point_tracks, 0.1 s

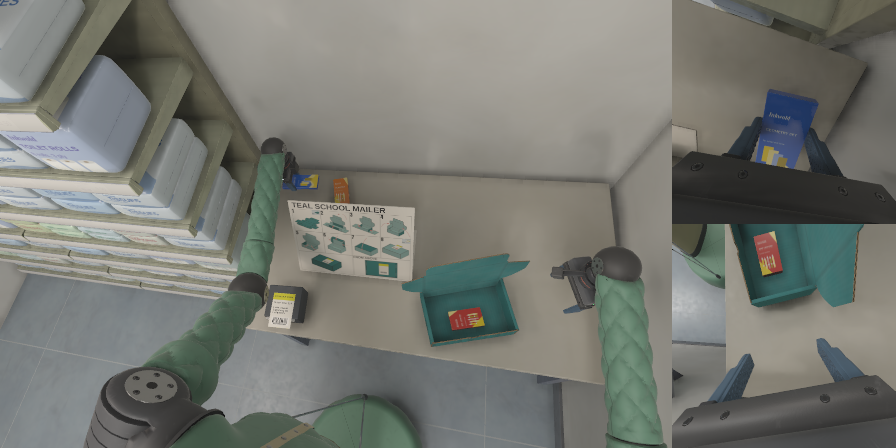R 596 179 1035, -3 42 91, -12 -90 41, 88. L -161 -168 1534, 25 41 88, 11 -91 40, 57. Base. Camera 1325, -19 -41 -89
0: (589.8, 277.6, 0.926)
1: (569.1, 311.3, 1.013)
2: (554.6, 271.4, 1.057)
10: (282.4, 163.2, 1.429)
11: (295.3, 171.4, 1.549)
12: (292.3, 188.7, 1.519)
base: (0.000, 0.000, 0.000)

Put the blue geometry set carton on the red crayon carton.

0: (590.0, 277.9, 0.925)
1: (569.2, 311.6, 1.012)
2: (554.7, 271.6, 1.057)
10: (272.7, 157.6, 1.369)
11: (286.8, 167.1, 1.488)
12: (284.0, 182.8, 1.462)
